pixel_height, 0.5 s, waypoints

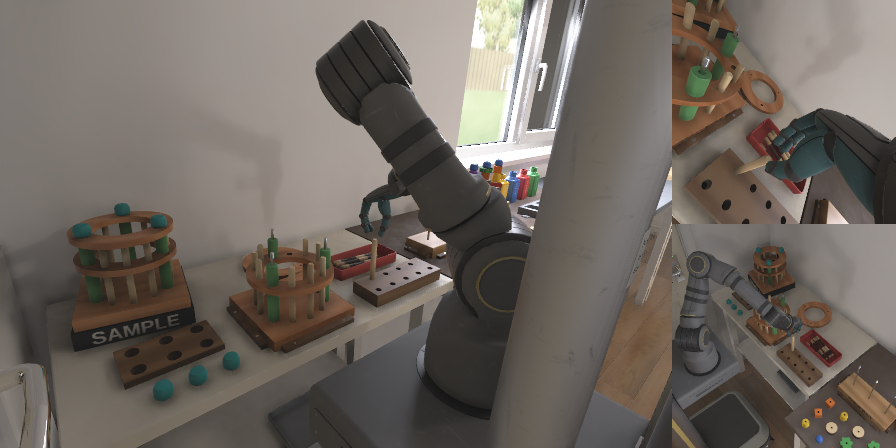R 96 289 763, 1 100 0, -70 0 72, 21, tips 12 23 105, 20 57 106, 6 57 105. Base. Camera 442, 1 34 94, 100 -3 0

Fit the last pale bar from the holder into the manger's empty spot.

R374241124500500500493t500502499i500495500m500497500 B500500500
